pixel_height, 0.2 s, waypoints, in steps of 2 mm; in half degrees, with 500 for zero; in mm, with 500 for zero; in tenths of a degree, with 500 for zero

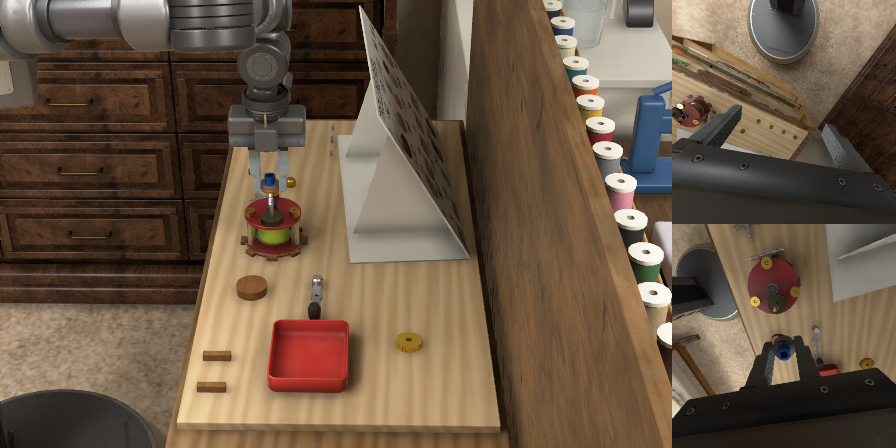R -108 879 1451, 0 100 0, 100 0 -1, 27. L -334 763 1768, 0 100 0, -22 0 98, 110. Base. Camera 1912, -1 55 83, 100 1 0

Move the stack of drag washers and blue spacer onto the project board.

R269194516500500500492 L142027574 B500500500
